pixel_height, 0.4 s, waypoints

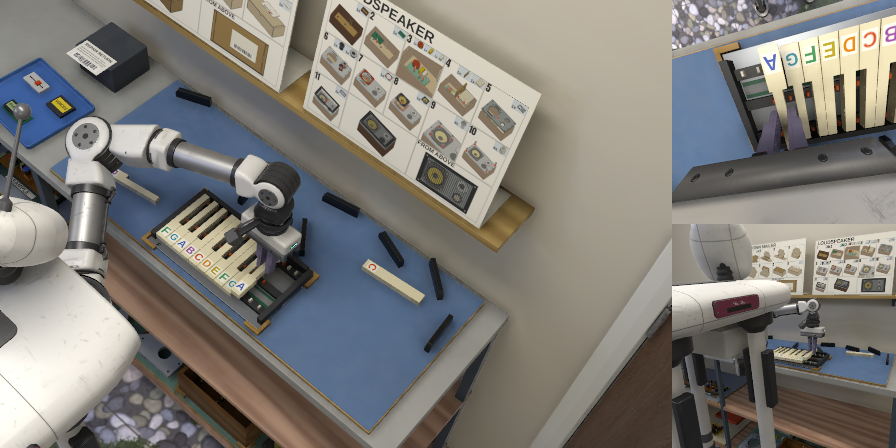R -29 1415 916, -7 99 -8, -76 0 65, 11. Base. Camera 1480, 6 81 58, 100 -7 0

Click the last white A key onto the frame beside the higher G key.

R265264061500500500489 B500499500
